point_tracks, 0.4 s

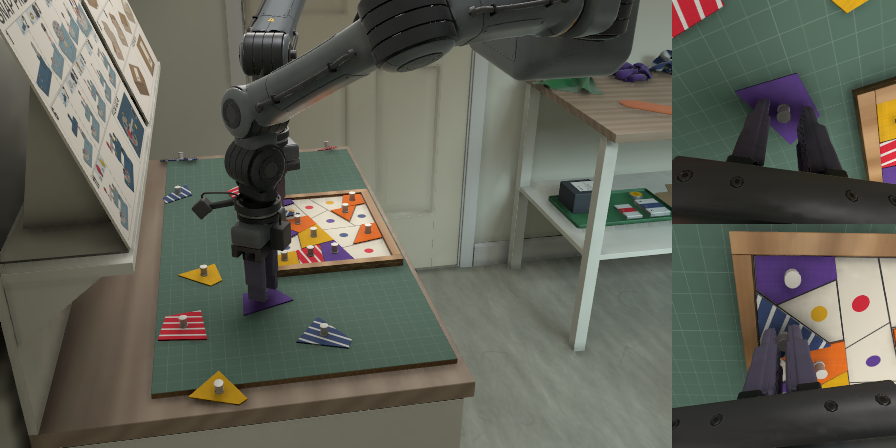R -119 -37 1438, 1 89 45, 93 -17 32, 11. L -114 98 1185, 1 90 44, 35 -42 84, 29. Base. Camera 1499, -1 -90 -44
0: (269.7, 143.9, 1.384)
1: (264.9, 204.6, 1.433)
2: (280.3, 202.1, 1.443)
10: (257.7, 216.8, 1.132)
11: (268.6, 278.1, 1.206)
12: (255.1, 293.5, 1.164)
base: (0.000, 0.000, 0.000)

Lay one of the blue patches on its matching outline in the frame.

0: (269.4, 147.5, 1.387)
1: (267.2, 207.5, 1.437)
2: (277.5, 205.8, 1.443)
10: (257.4, 220.1, 1.134)
11: (268.3, 281.1, 1.209)
12: (254.7, 296.6, 1.167)
